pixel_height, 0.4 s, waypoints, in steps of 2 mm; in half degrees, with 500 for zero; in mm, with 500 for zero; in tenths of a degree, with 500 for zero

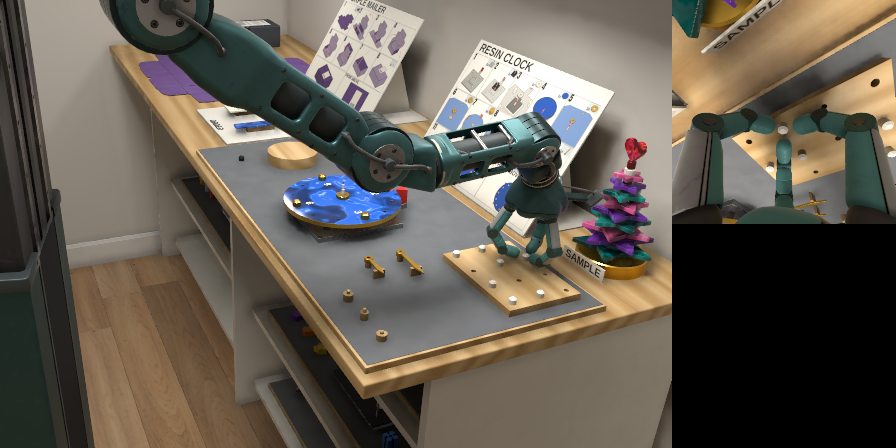R 340 600 1094, -1 100 1, -58 0 -81, 23, tips 0 -20 136, 17 10 135, -17 10 136. Base. Camera 1467, 2 45 89, 100 -4 0

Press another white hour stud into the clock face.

R524259432500500500495t500502501i497498501m503498501 B500500500
